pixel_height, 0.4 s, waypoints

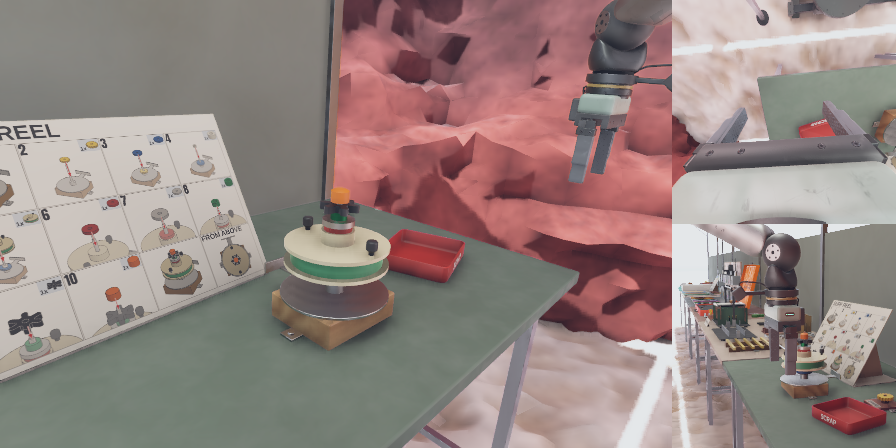R 428 127 712, 0 100 0, -70 0 -72, 110. Camera 333, 2 32 95, 100 -6 0

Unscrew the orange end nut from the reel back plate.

R585165213500506500460
